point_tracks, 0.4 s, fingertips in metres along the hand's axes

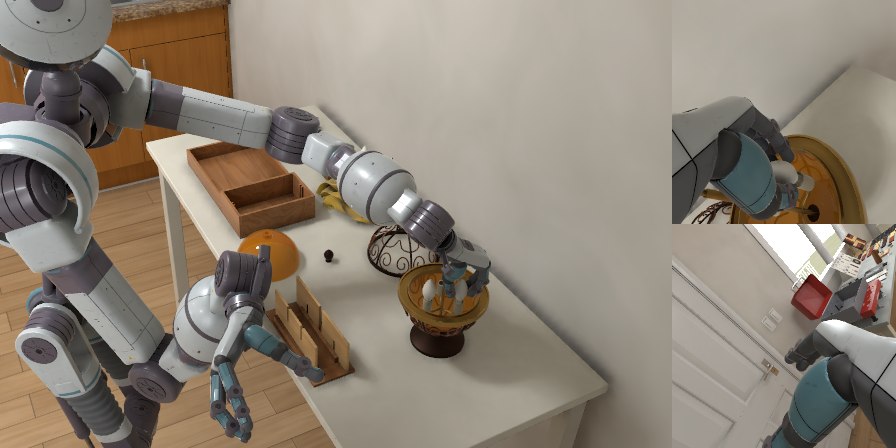R -84 259 1163, 68 62 -39, -70 41 -58, 119, tips 21 -14 152, 30 130 154, 6 130 155. L 289 152 1816, -9 71 70, -92 20 -33, 27, tips 21 -36 152, 34 -82 154, 9 -84 155. Base. Camera 1379, 2 -80 -59
0: (227.6, 342.6, 1.210)
1: (311.9, 372.9, 1.204)
2: (242.3, 423.1, 1.123)
3 thumb: (0.021, -0.014, 0.152)
4 index: (0.030, 0.130, 0.154)
5 middle: (0.006, 0.130, 0.155)
10: (470.5, 252.9, 1.733)
11: (450.6, 290.6, 1.808)
12: (468.2, 286.0, 1.824)
13 thumb: (0.021, -0.036, 0.152)
14 index: (0.034, -0.082, 0.154)
15 middle: (0.009, -0.084, 0.155)
base: (0.000, 0.000, 0.000)

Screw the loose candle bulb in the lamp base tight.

0: (227.7, 342.9, 1.210)
1: (312.0, 373.1, 1.203)
2: (242.5, 423.5, 1.122)
10: (475.5, 251.8, 1.738)
11: (457.6, 292.5, 1.804)
12: (462.3, 285.5, 1.825)
13 thumb: (0.023, -0.047, 0.150)
14 index: (0.033, -0.077, 0.153)
15 middle: (0.009, -0.077, 0.152)
